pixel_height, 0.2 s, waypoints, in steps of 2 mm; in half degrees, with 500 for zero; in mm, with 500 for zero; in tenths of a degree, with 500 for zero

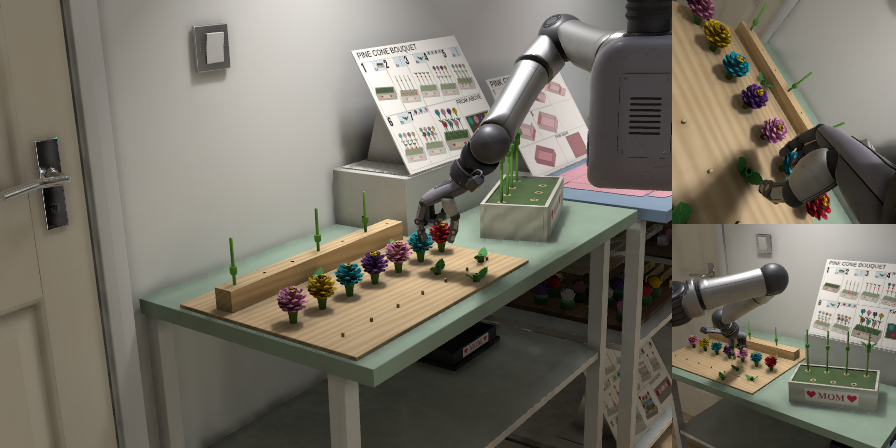R 167 471 1547, 0 100 0, -90 0 45, 24, tips 13 14 104, 13 65 105, 6 36 62, -8 34 55. Base. Camera 1311, -1 27 96, 100 5 0

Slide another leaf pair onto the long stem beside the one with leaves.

R437244411500500500500t500500500i500500500m500500499r500500500 B500500500
